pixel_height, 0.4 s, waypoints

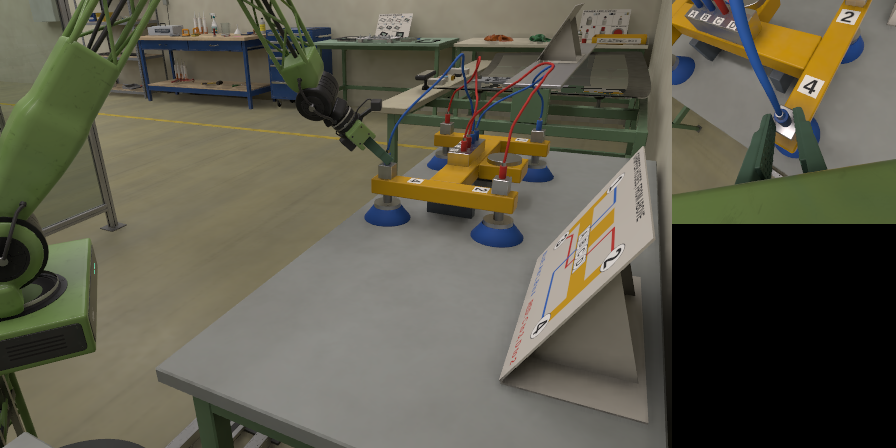R 118 380 1242, 70 71 14, 19 0 -98, 24. Base. Camera 533, -1 40 91, 100 4 0

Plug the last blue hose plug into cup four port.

R386158158500500500504 B500500500
